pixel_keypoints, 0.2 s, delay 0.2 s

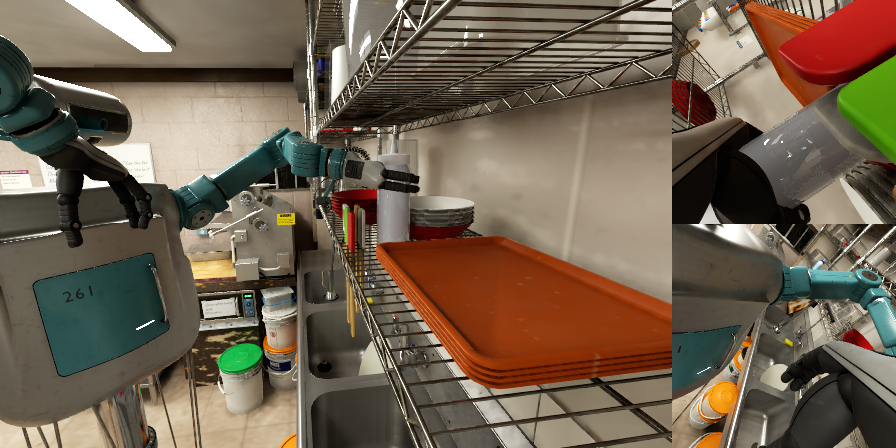R -343 6 462, 4 97 24, 25 -24 94, 83, tips 15 -2 124, 21 96 125, 4 96 125. L 150 -81 629, 93 12 35, -32 -19 93, 28, tips 15 -20 122, 21 -69 123, 4 -57 123. Camera 1769, -3 -97 -23

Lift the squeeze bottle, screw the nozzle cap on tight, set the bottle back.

R256383500236520495304493504t500500500i500500500m500500500 L519425500564439507580442492t500506500i500491500m500488500
